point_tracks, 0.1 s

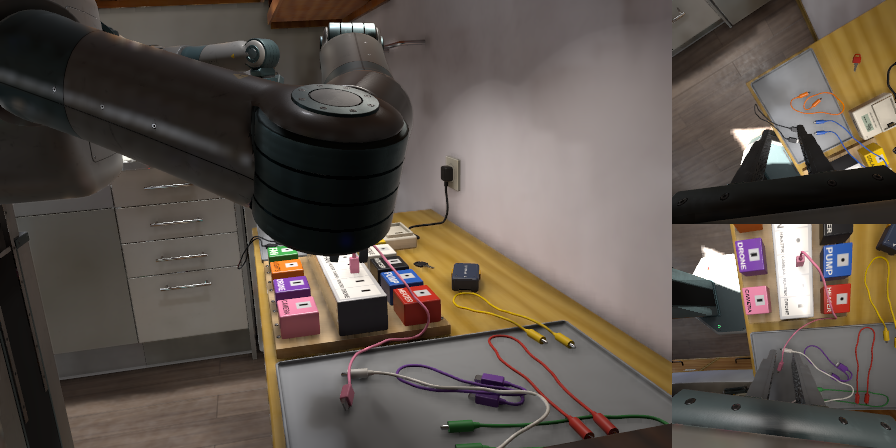R 18 38 714, -1 97 22, 100 2 -5, 27. L -167 -166 1347, 6 96 27, 98 0 -19, 46. Base. Camera 400, -6 -96 -26
0: (348.9, 162.8, 0.687)
1: (330.5, 250.6, 0.715)
2: (365.4, 251.3, 0.713)
10: (265.5, 110.9, 1.315)
11: (282.1, 158.1, 1.341)
12: (257.6, 158.9, 1.353)
base: (0.000, 0.000, 0.000)

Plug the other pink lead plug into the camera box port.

0: (341.1, 185.6, 0.677)
1: (322.3, 279.2, 0.672)
2: (363.0, 278.8, 0.663)
10: (265.6, 111.0, 1.315)
11: (282.1, 158.3, 1.341)
12: (257.7, 159.0, 1.353)
